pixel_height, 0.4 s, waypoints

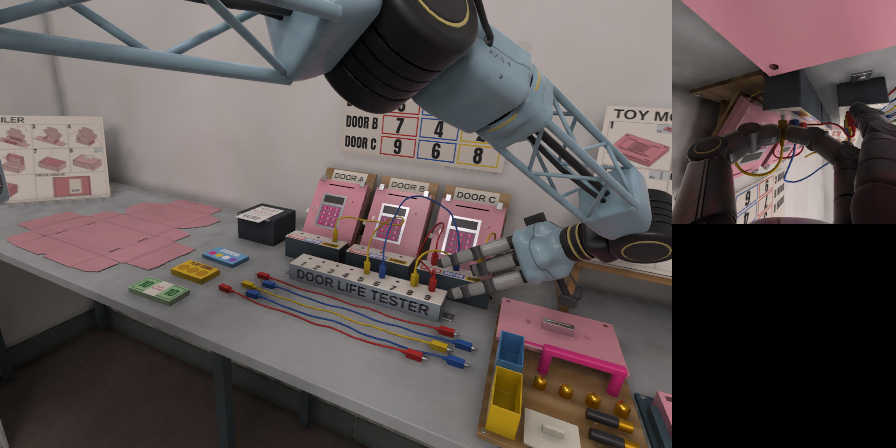R 311 324 687, -48 58 66, -82 -2 -58, 4, tips 0 -16 158, 30 94 176, 0 11 160, -30 95 176. Base. Camera 402, 2 34 94, 100 -5 0

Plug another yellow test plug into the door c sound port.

R481267076500500500496t500516490i500500500m500475483r500499500 B500500500
